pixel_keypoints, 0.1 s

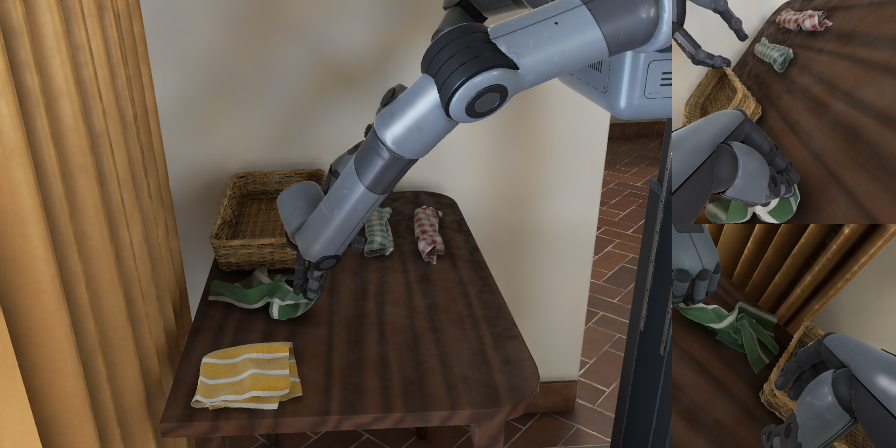R 31 -34 1360, 3 92 40, -99 7 -9, 37, tips 16 20 124, 26 73 125, 6 73 125, -15 74 121. L -40 120 1196, -13 91 39, -16 37 -92, 0, tips 15 -44 124, 24 -51 125, 6 -49 126, -13 -47 121. Base. Camera 648, -4 -92 -40

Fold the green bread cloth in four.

R513388500529472500499475500t500500500i500500500m500500500r500500500 L485507499476603499478595499t506468484i498520491m500511494r500500500 B500500500
